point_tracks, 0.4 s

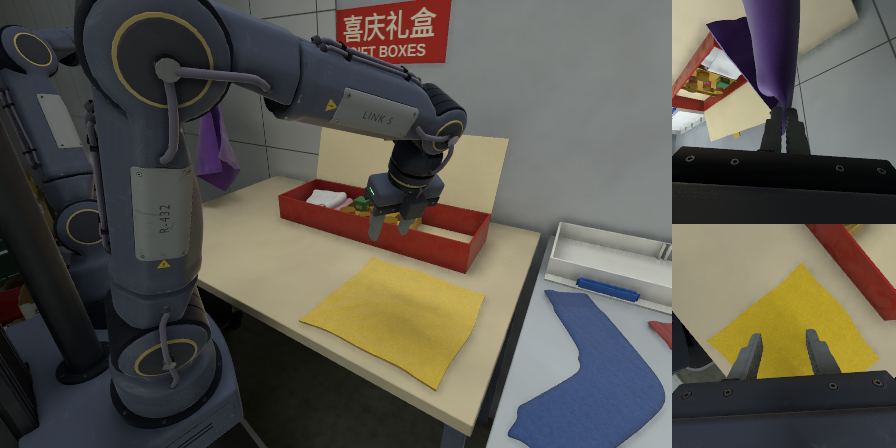R 94 10 598, -12 65 75, 94 -17 30, 48. L -391 -384 999, 70 51 50, -17 -57 81, 5. Base. Camera 433, -3 -90 -44
0: (406.9, 178.4, 0.508)
1: (370.6, 232.2, 0.588)
2: (404.7, 225.5, 0.608)
10: (164.7, 63.2, 0.938)
11: (203.8, 92.5, 1.009)
12: (202.5, 94.6, 0.989)
base: (0.000, 0.000, 0.000)

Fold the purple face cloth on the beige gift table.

0: (406.8, 178.4, 0.508)
1: (370.5, 232.1, 0.588)
2: (404.6, 225.4, 0.608)
10: (164.7, 63.1, 0.938)
11: (203.7, 92.5, 1.008)
12: (202.5, 94.5, 0.989)
